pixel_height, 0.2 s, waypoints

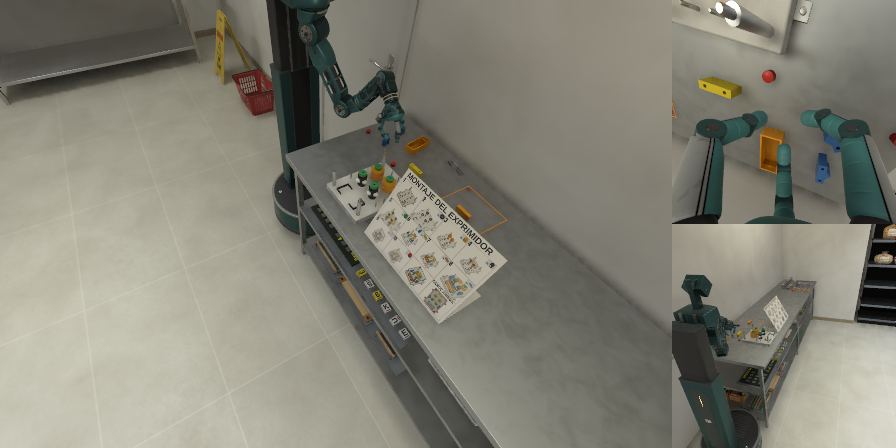R 289 898 1200, 20 97 -16, -24 21 95, 46, tips 0 -31 153, 27 16 153, -27 16 152. Base. Camera 1005, 3 79 61, 100 -3 0

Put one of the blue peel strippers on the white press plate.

R389133066517508517502i500500499m499500500 B500500500
